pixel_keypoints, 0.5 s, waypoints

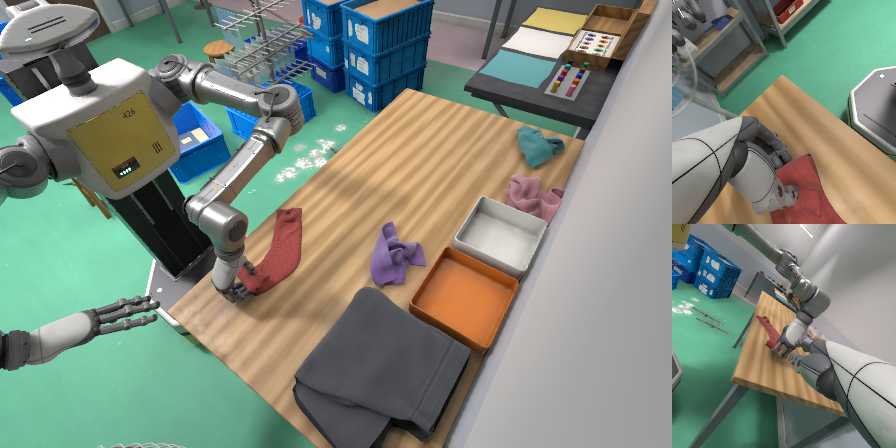R -469 242 724, 24 51 82, 79 -59 14, 39, tips 30 105 101, 29 155 104, 5 166 110, -18 153 110. L -238 145 902, 35 33 88, 60 -80 6, 32, tips 15 -27 134, 25 -75 135, 6 -75 135, -12 -75 131. Base. Camera 1601, -7 -63 -78

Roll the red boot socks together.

R228645500265683499292653501t500499501i500500500m500500500r500503496 L381568504416570502407588506t501495500i500508500m500509500r500508500 B500500500
